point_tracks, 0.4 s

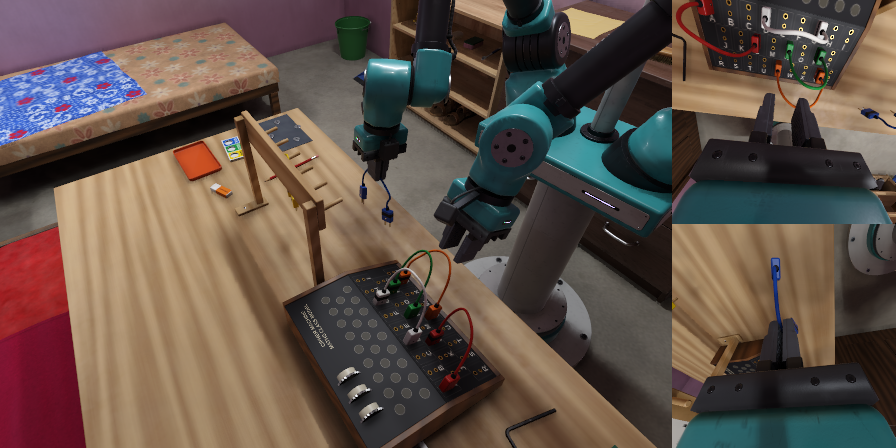R 85 -111 863, -2 73 68, 92 -25 30, 3. L 195 37 656, -24 79 56, -50 -60 63, 24. Camera 689, -5 -71 -71
0: (381.2, 118.2, 0.782)
1: (370.8, 171.3, 0.860)
2: (380.7, 168.9, 0.867)
10: (491.5, 182.6, 0.588)
11: (448.1, 237.8, 0.670)
12: (467.0, 255.4, 0.642)

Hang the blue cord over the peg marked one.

0: (380.8, 115.3, 0.711)
1: (365.2, 174.5, 0.784)
2: (374.1, 172.7, 0.792)
10: (491.6, 182.7, 0.588)
11: (448.1, 237.9, 0.670)
12: (467.1, 255.4, 0.642)
